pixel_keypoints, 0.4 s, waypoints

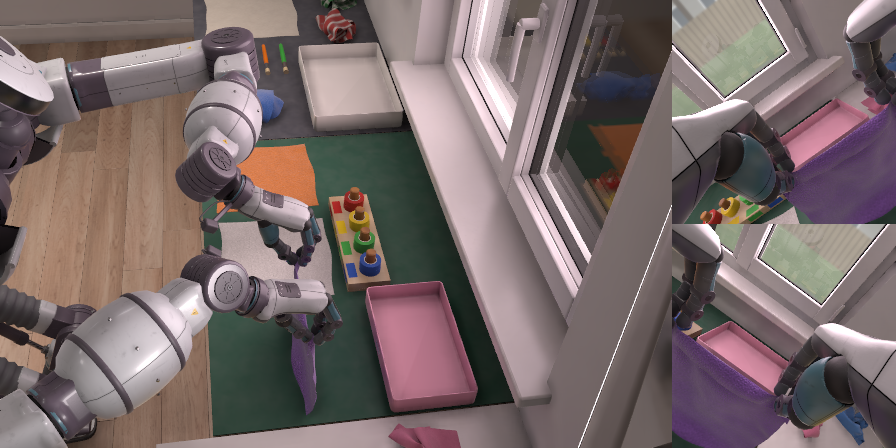R -46 191 1348, 15 68 72, 95 -30 7, 0, tips 22 51 152, 29 70 154, 6 69 153. L -77 62 1478, 16 70 69, -99 15 7, 0, tips 22 -50 152, 30 -70 154, 6 -67 154. Base. Camera 1287, 4 -72 -69

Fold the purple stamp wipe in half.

R463602505471666505482661505t501508497i500493497m500499499 L449484505456551504469549504t500491497i500507498m500502499 B500500500
